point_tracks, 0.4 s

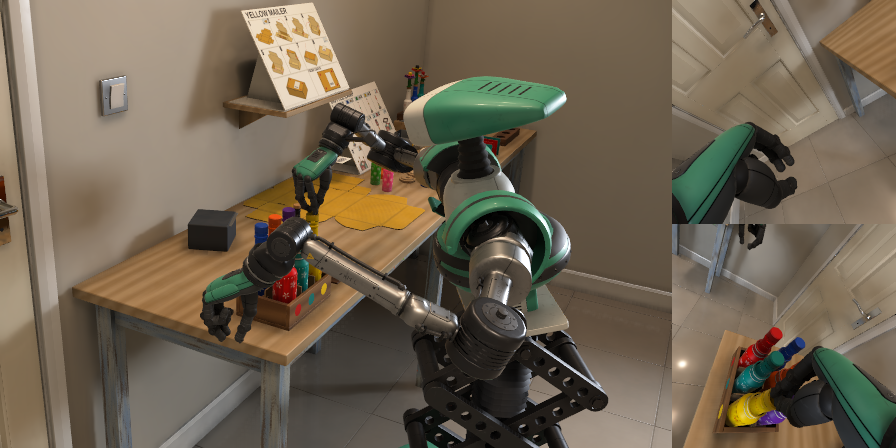R -52 -37 1709, -5 93 36, -75 20 -63, 0, tips 14 42 123, 24 48 125, 5 50 125, -10 41 60, -22 40 54. L -174 181 1241, -5 93 36, 94 17 -30, 13, tips 15 -33 124, 24 -61 125, 6 -61 125, -10 -40 66, -21 -40 59. Base. Camera 822, 5 -93 -36
0: (314.6, 156.5, 1.665)
1: (315.8, 206.1, 1.715)
2: (309.1, 207.7, 1.702)
3: (0.014, 0.042, 0.123)
4: (0.024, 0.048, 0.125)
5: (0.005, 0.050, 0.125)
6: (-0.010, 0.041, 0.060)
7: (-0.022, 0.040, 0.054)
10: (231.0, 266.1, 1.198)
11: (239.5, 333.8, 1.236)
12: (221.9, 329.6, 1.246)
13: (0.015, -0.033, 0.124)
14: (0.024, -0.061, 0.125)
15: (0.006, -0.061, 0.125)
16: (-0.010, -0.040, 0.066)
17: (-0.021, -0.040, 0.059)
base: (0.000, 0.000, 0.000)

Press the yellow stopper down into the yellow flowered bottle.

0: (314.4, 164.9, 1.673)
1: (315.9, 214.0, 1.723)
2: (309.0, 215.8, 1.710)
3: (0.016, 0.058, 0.117)
4: (0.022, 0.043, 0.122)
5: (0.005, 0.043, 0.121)
6: (-0.010, 0.042, 0.058)
7: (-0.021, 0.041, 0.053)
10: (230.7, 266.3, 1.198)
11: (239.3, 334.0, 1.237)
12: (221.8, 329.8, 1.246)
